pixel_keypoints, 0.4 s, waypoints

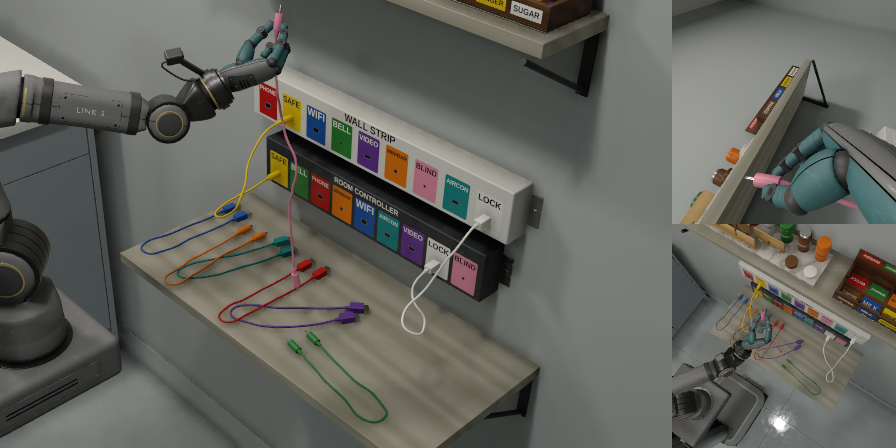R -90 -296 1477, 38 -86 35, 90 27 -34, 3, tips 13 27 104, 14 49 106, 5 37 56. Base. Camera 1139, 3 -83 -55

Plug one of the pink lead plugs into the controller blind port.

R408304500435207499446210501t500506499i501493498m500500500 B500500500
